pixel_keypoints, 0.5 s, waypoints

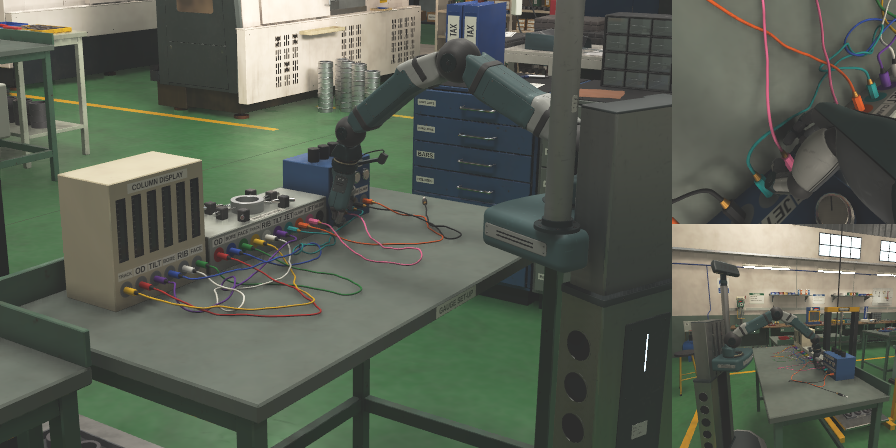R 25 -21 2672, 10 53 84, -40 79 -45, 13, tips 17 27 107, 17 67 108, 7 43 72. Base. Camera 767, 0 -96 -28

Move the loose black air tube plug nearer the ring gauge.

R506436490514467491508486489t500498499i500502500m500500502 B500500500
